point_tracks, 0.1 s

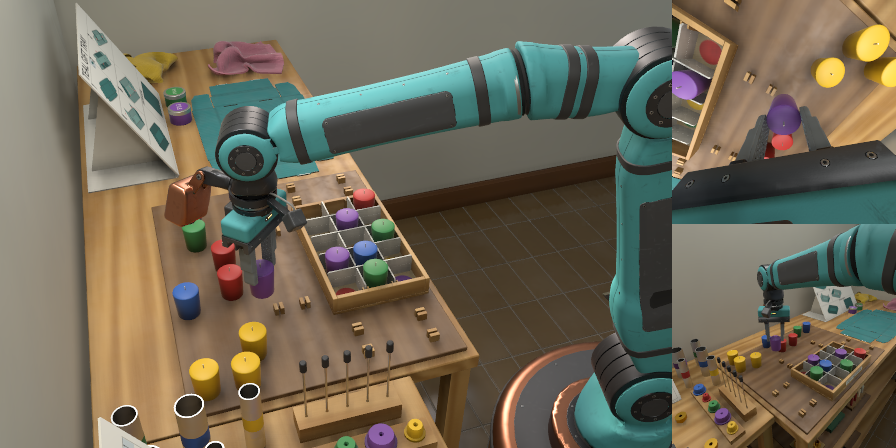R -120 68 1094, 1 80 60, -46 53 -71, 42. Camera 827, -1 -80 -60
0: (253.2, 204.2, 1.022)
1: (269.4, 255.2, 1.116)
2: (248.1, 277.9, 1.072)

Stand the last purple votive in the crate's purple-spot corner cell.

0: (291.4, 184.2, 1.023)
1: (304.0, 237.4, 1.116)
2: (285.2, 258.3, 1.074)
